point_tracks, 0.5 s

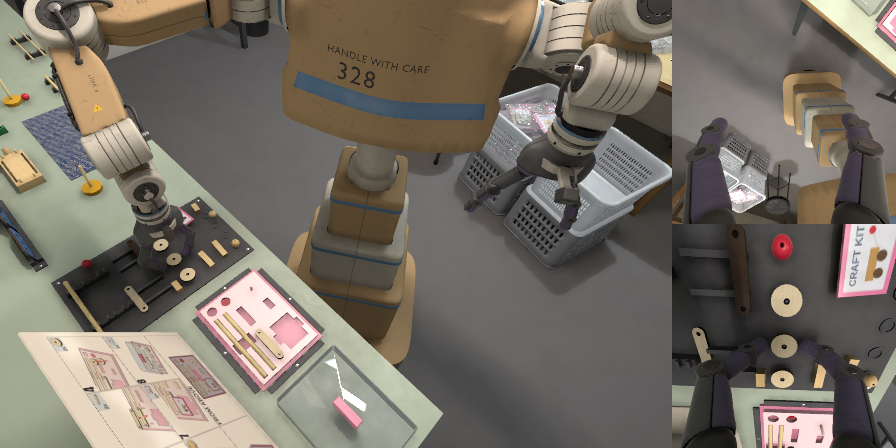R -341 71 846, -8 61 79, 69 -54 49, 37, tips 0 -27 146, 0 26 147. L 286 -16 631, -7 61 79, -98 -19 5, 126, tips 0 75 146, 0 -74 147. Base. Camera 757, 8 -61 -79
0: (156.8, 221.6, 0.752)
1: (160.0, 264.9, 0.832)
2: (184.1, 249.2, 0.860)
3: (0.000, -0.027, 0.146)
4: (0.000, 0.026, 0.147)
10: (557.4, 156.1, 0.536)
11: (471.5, 204.0, 0.635)
12: (565.5, 221.7, 0.627)
13: (0.000, 0.075, 0.146)
14: (0.000, -0.074, 0.147)
base: (0.000, 0.000, 0.000)

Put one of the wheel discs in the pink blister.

0: (157.1, 222.1, 0.752)
1: (163.5, 263.1, 0.837)
2: (181.4, 251.4, 0.857)
3: (0.000, -0.019, 0.146)
4: (0.000, 0.018, 0.147)
10: (557.4, 156.2, 0.536)
11: (471.4, 204.2, 0.635)
12: (565.4, 221.9, 0.627)
